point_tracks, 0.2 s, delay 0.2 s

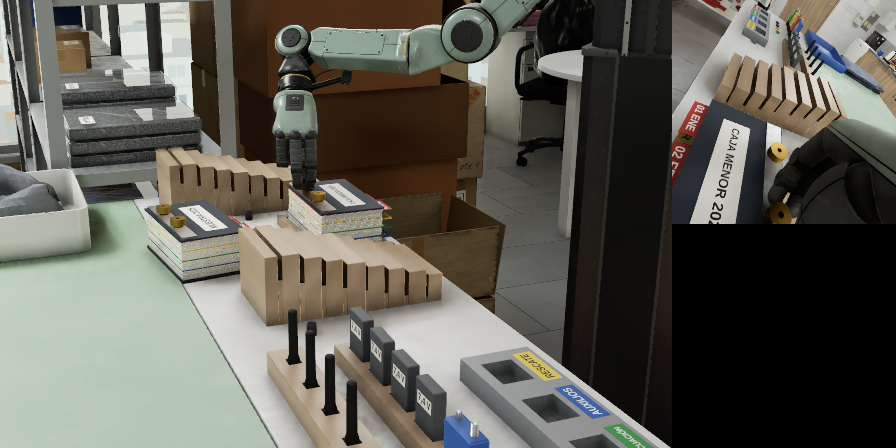R -59 -86 1797, 1 95 31, -3 31 -95, 16, tips 20 38 148, 31 74 150, 8 73 149, -13 49 75. Base. Camera 583, -1 -95 -31
0: (302.6, 114.7, 1.760)
1: (304.6, 175.0, 1.814)
2: (303.3, 180.1, 1.780)
3: (0.020, 0.038, 0.148)
4: (0.031, 0.074, 0.150)
5: (0.008, 0.073, 0.149)
6: (-0.013, 0.049, 0.075)
base: (0.000, 0.000, 0.000)

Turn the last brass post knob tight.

0: (302.7, 114.9, 1.760)
1: (306.8, 176.4, 1.806)
2: (301.2, 179.0, 1.788)
3: (0.021, 0.053, 0.144)
4: (0.029, 0.065, 0.147)
5: (0.007, 0.065, 0.146)
6: (-0.013, 0.049, 0.071)
